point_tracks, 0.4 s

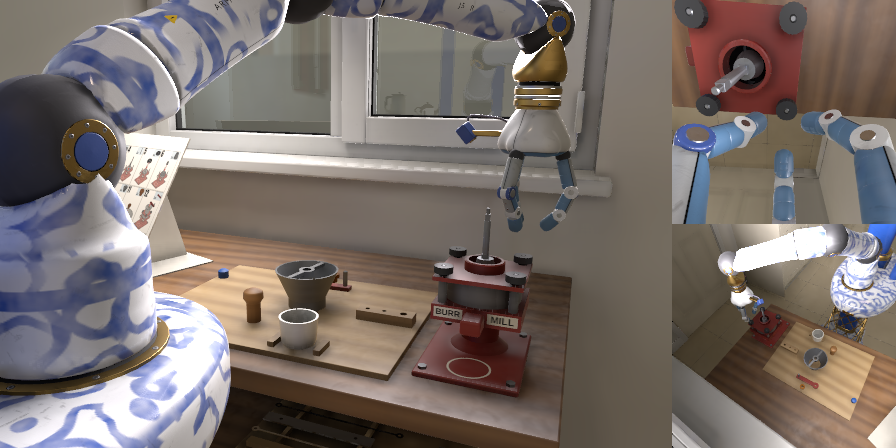R 264 -8 768, -1 97 22, 77 -13 62, 34, tips 0 -25 147, 22 13 147, -22 12 147. Camera 352, 0 -97 -23
0: (533.7, 129.7, 0.742)
1: (514.7, 220.0, 0.752)
2: (536.6, 215.0, 0.785)
3: (0.000, -0.025, 0.147)
4: (0.022, 0.013, 0.147)
5: (-0.022, 0.012, 0.147)

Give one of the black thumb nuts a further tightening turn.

0: (531.5, 156.8, 0.752)
1: (513.7, 245.7, 0.761)
2: (533.4, 239.0, 0.797)
3: (0.000, -0.026, 0.147)
4: (0.023, 0.013, 0.147)
